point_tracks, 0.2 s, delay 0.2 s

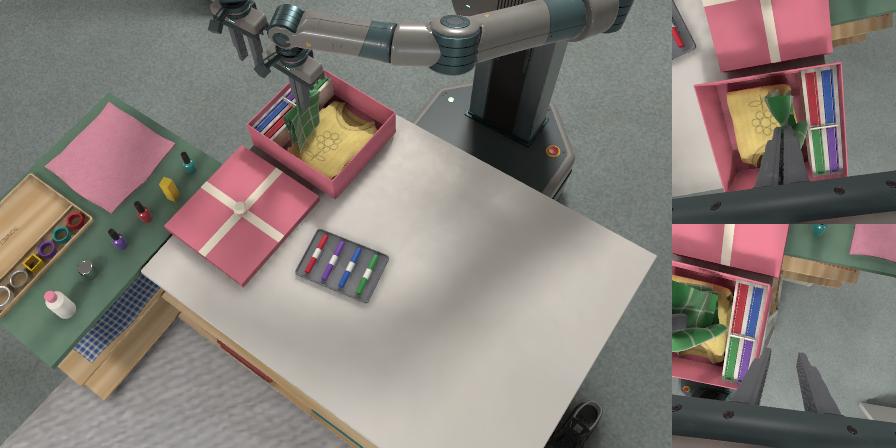R -207 -405 1723, 8 45 89, -82 -48 32, 39. L -79 -290 1683, 8 45 89, -77 -54 35, 2. Base. Camera 1527, -8 -45 -89
0: (240.4, 22.7, 1.616)
1: (259.7, 62.2, 1.714)
2: (240.8, 52.5, 1.732)
10: (295.4, 69.1, 1.576)
11: (298.4, 99.5, 1.687)
12: (305.5, 104.0, 1.679)
base: (0.000, 0.000, 0.000)

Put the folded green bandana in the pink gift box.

0: (240.5, 22.8, 1.616)
1: (259.8, 62.3, 1.713)
2: (240.9, 52.6, 1.732)
10: (296.1, 75.1, 1.599)
11: (298.1, 104.2, 1.710)
12: (304.7, 108.5, 1.703)
